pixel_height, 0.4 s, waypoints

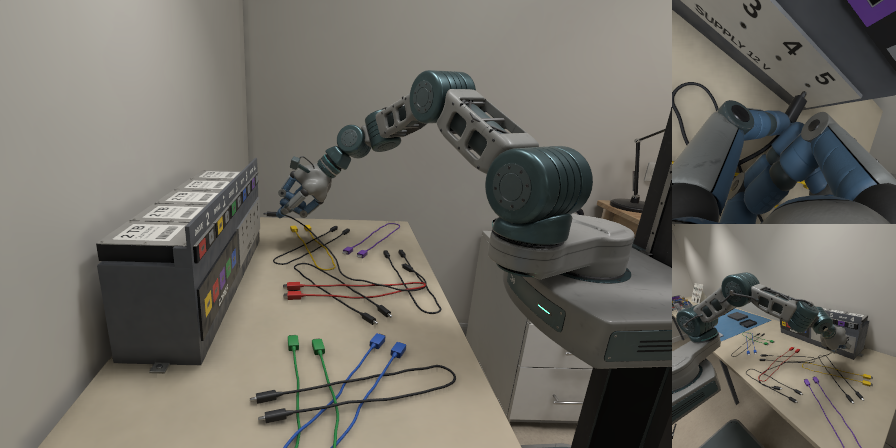R -131 333 1042, -69 72 3, 5 1 100, 0, tips 0 -6 154, -23 0 96, 0 9 154, 16 0 126. Base. Camera 434, 1 33 95, 100 -3 0

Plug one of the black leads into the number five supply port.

R278212101500500501500t500514491i499500502m500483489r504500495 B500500500
